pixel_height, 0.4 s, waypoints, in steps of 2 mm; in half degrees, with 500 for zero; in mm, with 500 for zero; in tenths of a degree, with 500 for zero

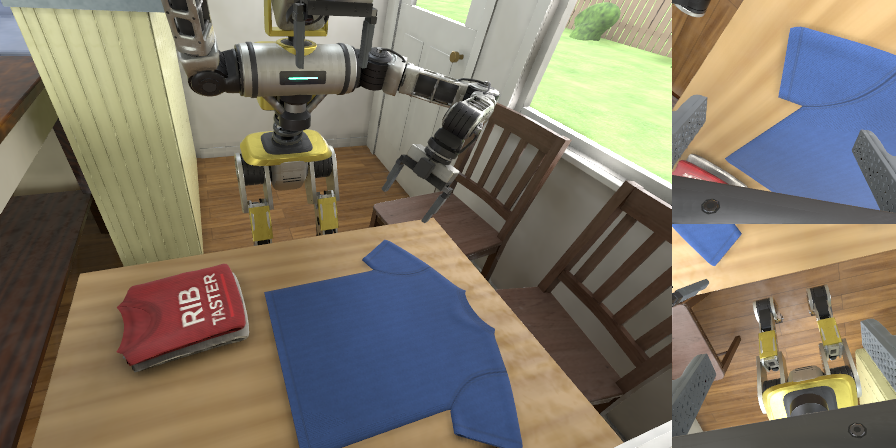R 9 174 672, 0 100 0, -94 0 -33, 110. L 206 462 657, -36 92 -12, 72 19 -67, 110. Base. Camera 1395, 6 64 77, 100 -9 0

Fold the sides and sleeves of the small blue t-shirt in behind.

R331059610 L392207454501543469500 B500500500
